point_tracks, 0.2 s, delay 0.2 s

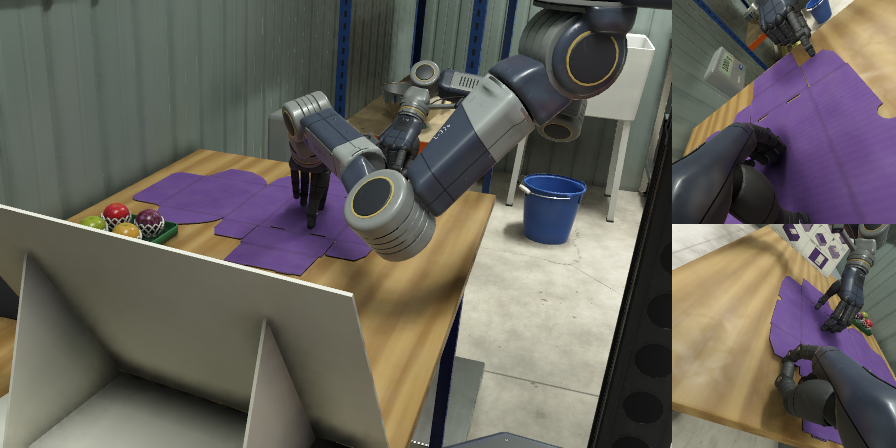R 137 -92 1527, -10 95 31, -47 23 -85, 0, tips 33 78 95, 29 107 121, 5 40 64, -10 37 59, -22 37 54. L -39 -22 1307, -11 91 39, -11 38 -92, 73, tips 15 -3 125, 21 -94 125, 4 -88 125, -12 -92 122, -27 -90 109. Base. Camera 1280, 6 -92 -38
0: (405.6, 125.2, 1.490)
1: (400.4, 179.4, 1.536)
2: (396.7, 181.1, 1.519)
3: (0.033, 0.078, 0.095)
4: (0.029, 0.107, 0.121)
5: (0.005, 0.040, 0.064)
6: (-0.010, 0.037, 0.059)
7: (-0.022, 0.037, 0.054)
10: (320.3, 149.0, 1.260)
11: (310.3, 220.7, 1.264)
12: (317.0, 202.4, 1.350)
13: (0.015, -0.003, 0.125)
14: (0.021, -0.094, 0.125)
15: (0.004, -0.088, 0.125)
16: (-0.012, -0.092, 0.122)
17: (-0.027, -0.090, 0.109)
base: (0.000, 0.000, 0.000)

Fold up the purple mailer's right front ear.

0: (405.2, 115.7, 1.475)
1: (400.0, 170.8, 1.521)
2: (396.2, 172.4, 1.504)
4: (0.029, 0.114, 0.119)
6: (-0.010, 0.037, 0.058)
7: (-0.022, 0.038, 0.054)
10: (319.6, 156.1, 1.264)
11: (310.0, 227.0, 1.270)
12: (316.6, 209.3, 1.351)
13: (0.015, -0.006, 0.125)
14: (0.021, -0.089, 0.125)
15: (0.004, -0.090, 0.125)
17: (-0.027, -0.093, 0.108)
